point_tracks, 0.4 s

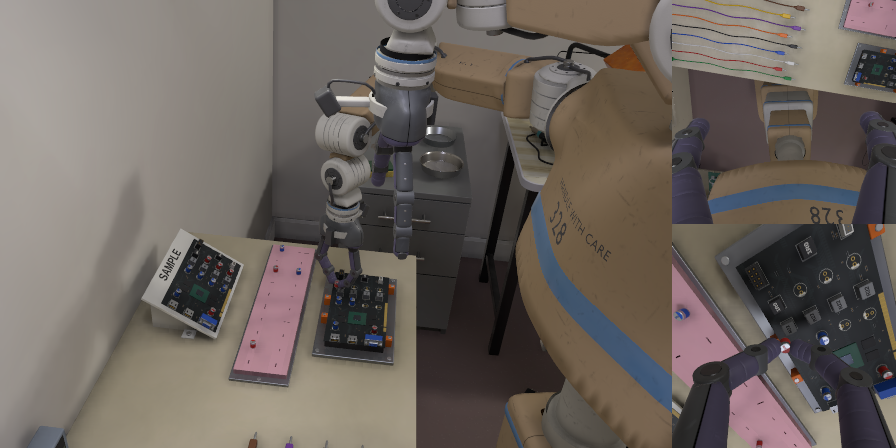R 2 107 1290, -6 84 54, 81 36 -47, 5, tips 0 -10 146, 0 12 146. L 59 -18 737, -5 84 54, -11 -54 84, 126, tips 0 75 146, 0 -74 147. Base. Camera 848, 6 -84 -54
0: (340.2, 226.6, 1.225)
1: (330.7, 275.7, 1.295)
2: (341.3, 280.9, 1.284)
3: (0.000, -0.010, 0.146)
4: (0.000, 0.012, 0.146)
10: (399.5, 105.1, 0.673)
11: (377.7, 175.0, 0.798)
12: (400.5, 243.6, 0.676)
13: (0.000, 0.075, 0.146)
14: (0.000, -0.074, 0.147)
base: (0.000, 0.000, 0.000)

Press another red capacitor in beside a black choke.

0: (372.7, 223.1, 1.251)
1: (363.3, 272.1, 1.321)
2: (371.6, 276.1, 1.311)
3: (0.000, -0.004, 0.144)
4: (0.000, 0.004, 0.143)
10: (399.6, 105.3, 0.672)
11: (377.8, 175.3, 0.798)
12: (400.7, 243.9, 0.675)
